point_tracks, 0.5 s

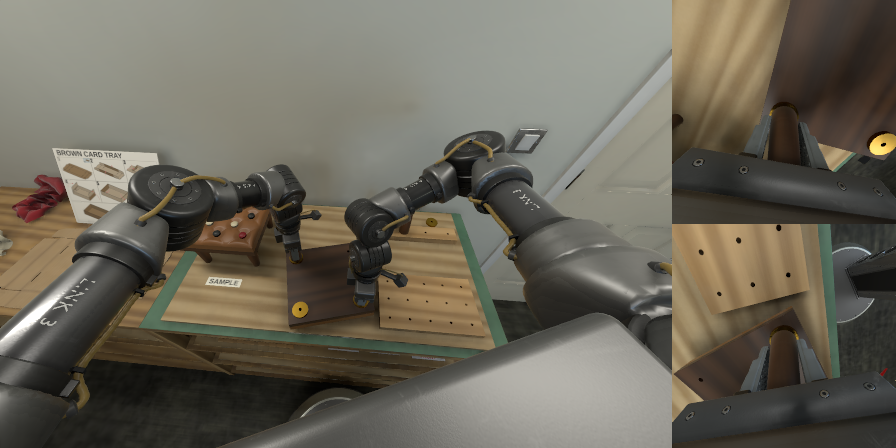R 73 199 664, 0 66 75, -9 75 -66, 36. L -134 89 760, 0 66 75, 24 73 -64, 36. Base. Head -16 49. Camera 744, 0 -66 -75
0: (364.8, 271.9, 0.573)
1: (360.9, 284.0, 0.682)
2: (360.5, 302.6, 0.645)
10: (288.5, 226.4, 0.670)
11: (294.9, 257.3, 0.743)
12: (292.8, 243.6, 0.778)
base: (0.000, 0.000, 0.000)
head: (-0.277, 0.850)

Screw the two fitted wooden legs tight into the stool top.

0: (364.8, 271.9, 0.573)
1: (369.2, 286.2, 0.677)
2: (351.9, 300.1, 0.650)
10: (288.4, 226.7, 0.670)
11: (287.7, 258.1, 0.741)
12: (299.8, 243.3, 0.779)
